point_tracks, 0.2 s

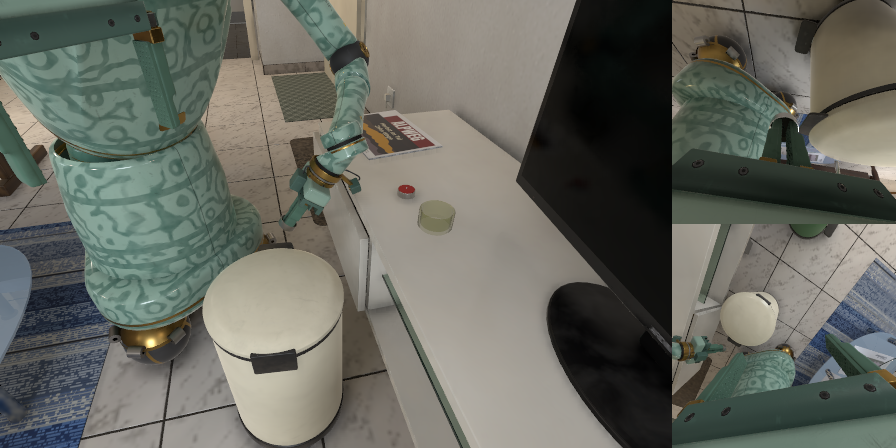R -192 -72 303, 1 79 62, -53 53 -66, 110. L -99 -8 778, -55 69 46, 11 61 -79, 8. Camera 855, -1 -79 -61
0: (27.7, -42.0, 0.229)
1: (169.7, 111.0, 0.346)
2: (18.0, 169.8, 0.259)
10: (318.5, 177.2, 0.722)
11: (288.8, 223.3, 0.767)
12: (288.7, 215.4, 0.789)

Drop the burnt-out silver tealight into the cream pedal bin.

0: (27.8, -41.9, 0.229)
1: (169.7, 111.1, 0.346)
2: (18.1, 169.8, 0.259)
10: (319.7, 185.7, 0.733)
11: (290.3, 232.4, 0.773)
12: (290.2, 221.0, 0.804)
